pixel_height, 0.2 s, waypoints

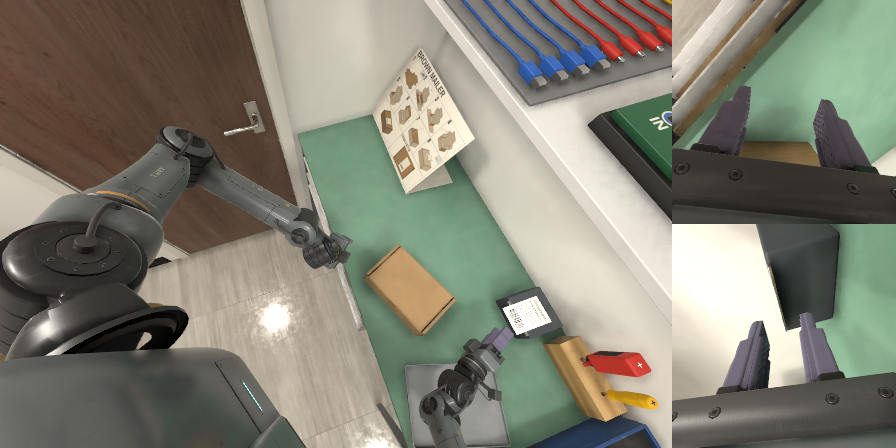R 466 832 15, 78 13 62, -13 99 -4, 31. L 21 839 263, 30 90 31, 48 -42 77, 60. Base. Camera 909, 0 92 39, 100 0 0

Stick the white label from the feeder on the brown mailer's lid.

R506327078500501500495 L342249070 B500500500
